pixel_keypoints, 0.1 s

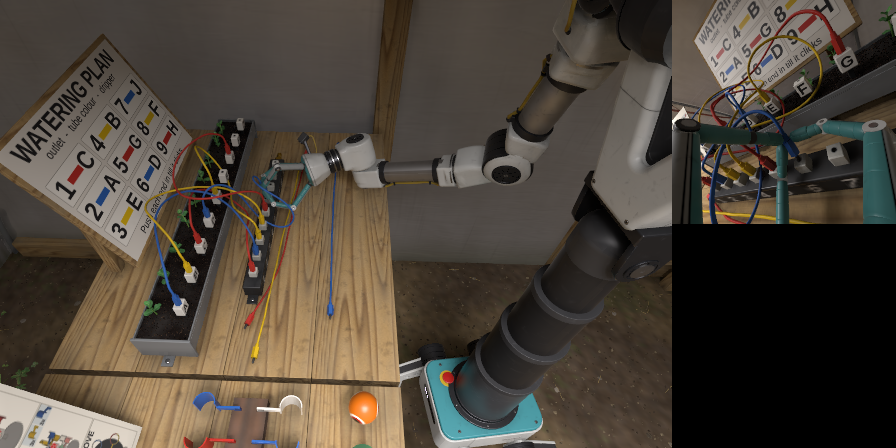R -211 -80 1006, -93 37 -4, 8 30 95, 7, tips 0 -7 166, 12 8 169, -8 2 165. Base. Camera 786, 1 -66 -76

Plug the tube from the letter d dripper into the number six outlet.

R461428504416451507418456500t500502499i493495496m503501499
